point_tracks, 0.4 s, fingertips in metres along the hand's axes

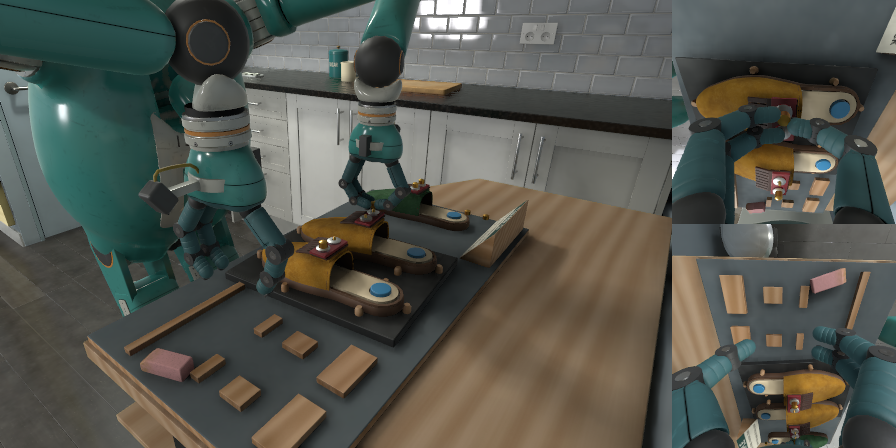R -106 57 461, 2 90 43, -83 -22 51, 60, tips 0 -39 138, 12 38 139, -12 38 139. L 63 -27 728, 0 90 43, 84 23 -49, 4, tips 0 12 129, 12 -11 131, -12 -6 129. Base. Camera 1192, 0 -90 -43
0: (222.6, 169.6, 0.409)
1: (264.9, 286.8, 0.440)
2: (212.0, 265.6, 0.481)
3 thumb: (0.000, -0.039, 0.138)
4 index: (0.012, 0.038, 0.139)
5 middle: (-0.012, 0.038, 0.139)
10: (374.8, 137.9, 0.676)
11: (378.1, 208.8, 0.722)
12: (365.9, 205.8, 0.734)
13 thumb: (0.000, 0.012, 0.129)
14 index: (0.012, -0.011, 0.131)
15 middle: (-0.012, -0.006, 0.129)
base: (0.000, 0.000, 0.000)

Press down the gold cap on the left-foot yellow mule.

0: (222.6, 169.9, 0.409)
1: (264.9, 287.1, 0.440)
2: (211.8, 265.8, 0.481)
10: (374.7, 141.5, 0.679)
11: (377.1, 211.8, 0.726)
12: (366.6, 209.1, 0.736)
13 thumb: (0.000, 0.009, 0.128)
14 index: (0.012, -0.007, 0.129)
15 middle: (-0.012, -0.007, 0.129)
